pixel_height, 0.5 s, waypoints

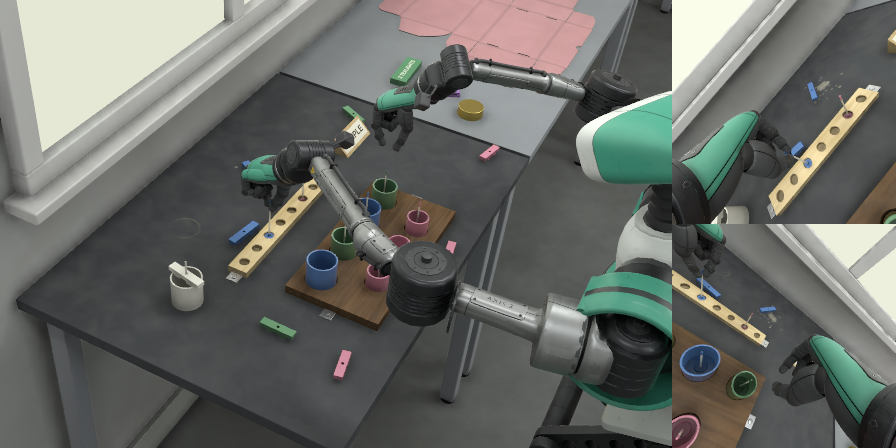R 174 1054 1499, 0 100 -1, -88 1 47, 6, tips 15 32 125, 15 62 126, 7 44 74, -10 40 66, -22 39 60. L -52 1099 1348, -5 100 6, 67 8 -73, 0, tips 15 -37 124, 17 -53 125, 7 -43 72, -10 -41 64, -21 -39 58. Base. Camera 1191, 4 65 76, 100 -7 0

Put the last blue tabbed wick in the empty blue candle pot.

R328150125504500506501t499500500i500500500m500500500r500500500l500500500 L292198147t500498500i500501500m500500500r500500500l500500500 B500500500
